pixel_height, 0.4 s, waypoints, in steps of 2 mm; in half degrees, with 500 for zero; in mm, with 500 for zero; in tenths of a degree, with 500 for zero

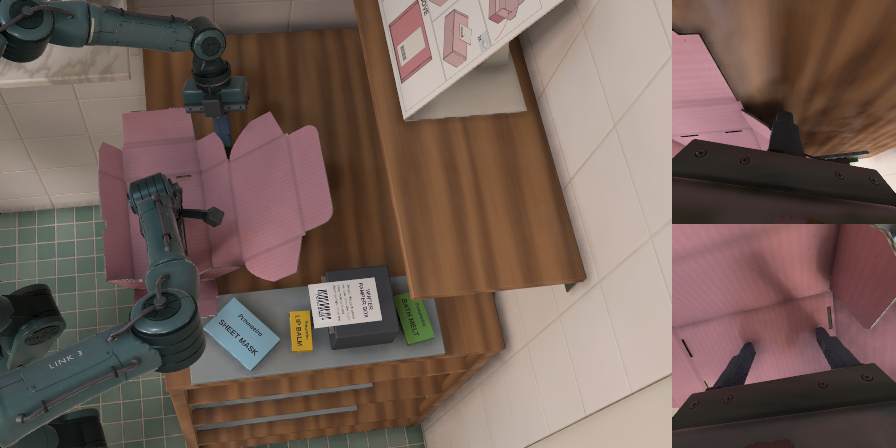R -126 1380 566, 14 99 3, 18 0 -98, 85. L -57 1368 779, 18 89 -42, 98 -21 -2, 0. Base. Camera 2156, 10 91 41, 99 -11 0

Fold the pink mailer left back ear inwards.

R179246382501500500500 L201138406493511481500 B500500500
